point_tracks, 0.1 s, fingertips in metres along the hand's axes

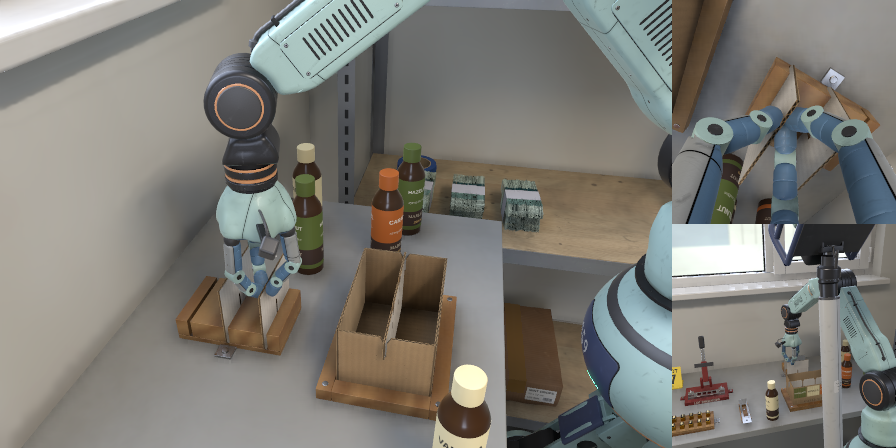R -94 78 710, 2 85 53, -97 -11 21, 1, tips 0 -10 147, 7 5 147, -6 5 147. Base. Camera 1399, -1 -84 -54
0: (253.7, 202.7, 0.646)
1: (270.4, 284.3, 0.708)
2: (254.8, 282.1, 0.712)
3 thumb: (0.000, -0.010, 0.147)
4 index: (0.007, 0.005, 0.147)
5 middle: (-0.006, 0.005, 0.147)
base: (0.000, 0.000, 0.000)

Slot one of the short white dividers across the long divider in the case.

0: (253.2, 197.5, 0.642)
1: (269.8, 280.0, 0.704)
2: (254.6, 277.9, 0.708)
3 thumb: (0.000, 0.005, 0.139)
4 index: (-0.009, -0.005, 0.136)
5 middle: (0.009, -0.005, 0.136)
